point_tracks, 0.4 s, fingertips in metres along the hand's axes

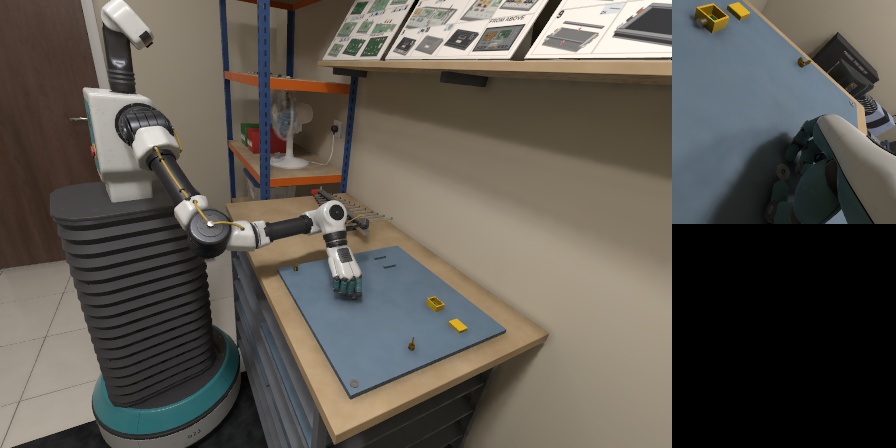R 30 194 858, -9 90 42, 45 41 -79, 14, tips 17 26 106, 17 67 107, 6 43 74, -10 41 66, -22 40 59. Base. Camera 542, 9 -90 -42
0: (350.5, 256.1, 0.808)
1: (342.9, 289.9, 0.872)
2: (348.8, 297.2, 0.845)
3 thumb: (0.017, 0.026, 0.106)
4 index: (0.017, 0.067, 0.107)
5 middle: (0.006, 0.043, 0.074)
6 ring: (-0.010, 0.041, 0.066)
7 little: (-0.022, 0.040, 0.059)
base: (0.000, 0.000, 0.000)

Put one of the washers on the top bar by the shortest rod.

0: (350.6, 256.0, 0.807)
1: (342.9, 290.0, 0.870)
2: (348.6, 296.9, 0.845)
3 thumb: (0.017, 0.029, 0.106)
4 index: (0.017, 0.065, 0.108)
5 middle: (0.007, 0.043, 0.075)
6 ring: (-0.010, 0.040, 0.065)
7 little: (-0.021, 0.040, 0.058)
